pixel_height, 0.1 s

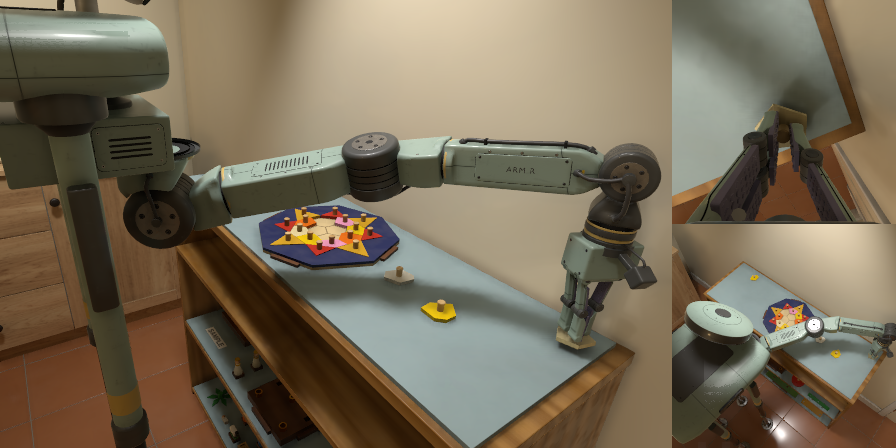R 396 406 569, 0 100 0, 99 0 16, 11. Base. Camera 457, 2 41 91, 100 -5 0

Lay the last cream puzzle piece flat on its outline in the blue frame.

R573308073500508500489 B500500500
